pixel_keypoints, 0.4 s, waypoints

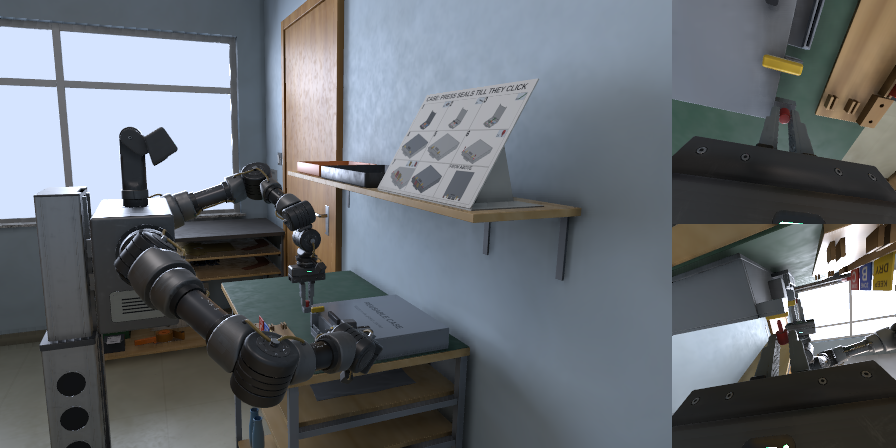R 12 279 1291, -22 -3 97, -97 4 -22, 14. L -93 250 1571, 0 98 18, -93 6 -36, 14. Base. Camera 1381, 1 -99 -17

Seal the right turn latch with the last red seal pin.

R516673501509654500499656501 L470566502467620503474619500 B500500500
